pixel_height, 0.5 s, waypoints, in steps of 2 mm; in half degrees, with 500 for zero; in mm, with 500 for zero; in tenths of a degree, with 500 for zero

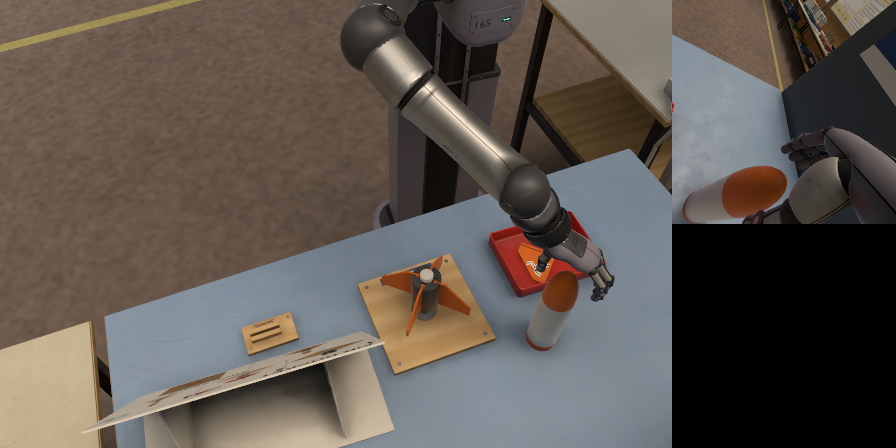R 295 803 476, 0 100 0, 91 0 -42, 72, tips 13 -1 104, 18 83 105, 3 85 105, -11 83 102. Base. Camera 1780, -7 80 60, 100 8 0

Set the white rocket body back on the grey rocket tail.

R561289466500500500496t500501500i500498500m500495500r500497500 B500501500
